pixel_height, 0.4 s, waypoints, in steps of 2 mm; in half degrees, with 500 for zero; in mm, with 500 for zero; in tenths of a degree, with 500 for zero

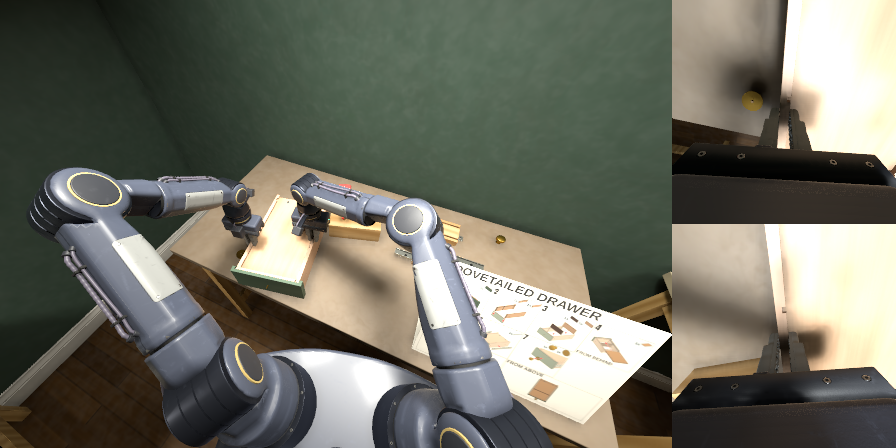R -76 687 495, 1 100 0, -97 0 25, 12. L -282 687 479, 0 100 -1, 97 0 -24, 12. Base. Camera 1583, 0 78 63, 100 0 0

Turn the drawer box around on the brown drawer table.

R312237448500506501488 L250238448501505500488 B500500500
